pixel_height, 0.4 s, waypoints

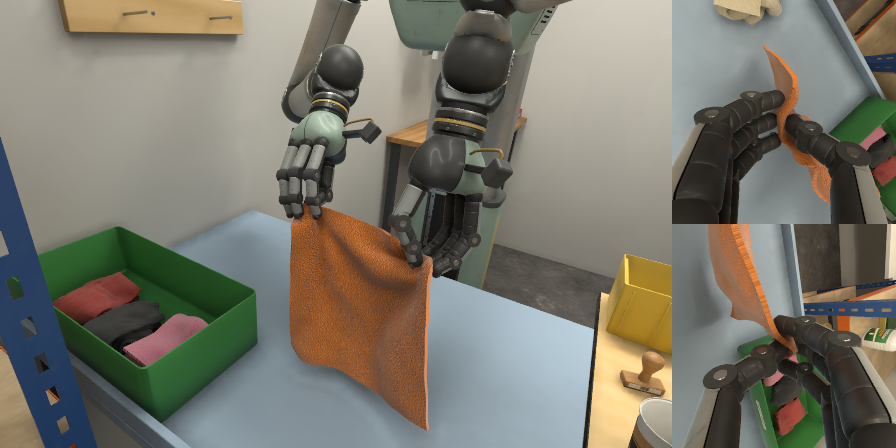R -32 242 538, -18 75 -64, -49 -63 -60, 0, tips 0 -4 142, 23 0 144, 0 11 148, -23 -1 144. L 119 251 431, -18 95 -26, -96 -23 -18, 4, tips 0 9 143, 23 -9 145, 0 -13 146, -23 -8 145. Base. Camera 506, 2 44 90, 100 -5 0

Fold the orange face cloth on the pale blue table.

R285206278500501503500t500510495i500500500m500486495r500499500 L408258269497502501496t500489495i500505499m500509498r500504498 B500500500
